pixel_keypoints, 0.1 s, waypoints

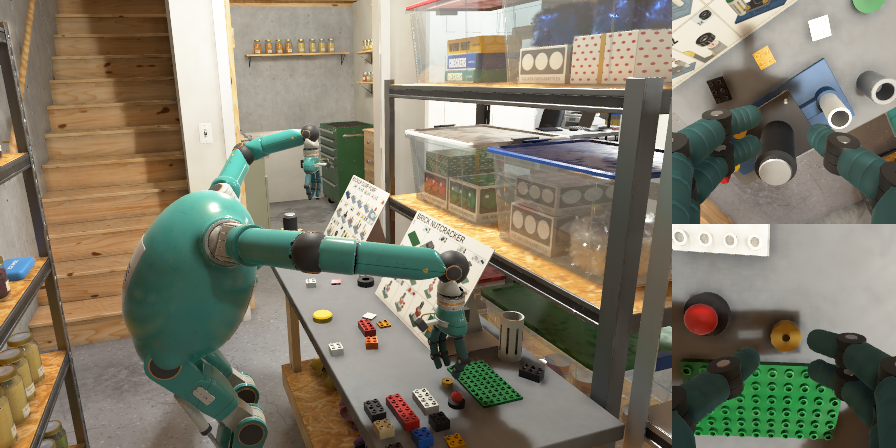R 252 316 1159, 4 96 28, -38 -24 89, 32, tips 0 -25 145, 12 24 147, -12 24 146. L -91 -116 2026, 3 96 28, -32 27 -91, 31, tips 0 25 145, 12 -23 147, -12 -23 147. Base. Camera 683, -3 -96 -27

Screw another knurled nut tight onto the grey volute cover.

R611652504617732504604716504t500500500i500501500m500500500 L475408500473456500478452500t500500500i500500500m500500500 B500499500
